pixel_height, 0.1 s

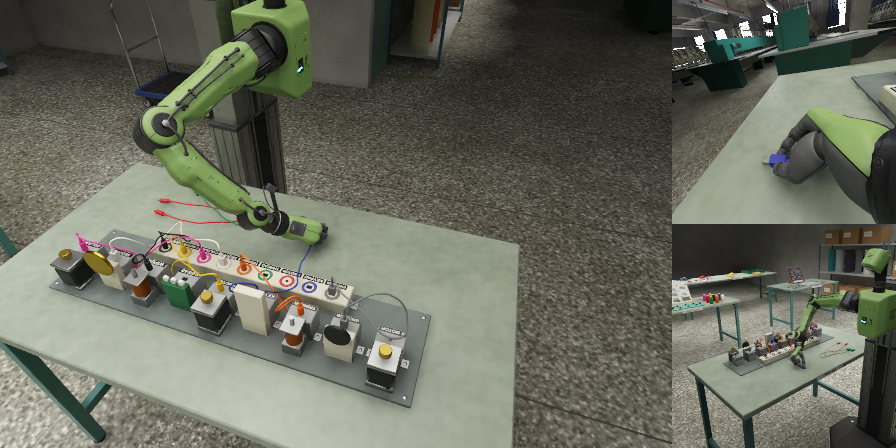R -55 783 872, 29 72 63, 91 0 -42, 2, tips 16 35 124, 19 59 127, 7 44 70, -10 40 62. Base. Camera 796, -1 66 75, 100 1 0

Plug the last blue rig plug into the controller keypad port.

R318230012500500500498t501521492i501476490m500500497r500500497 B500500500
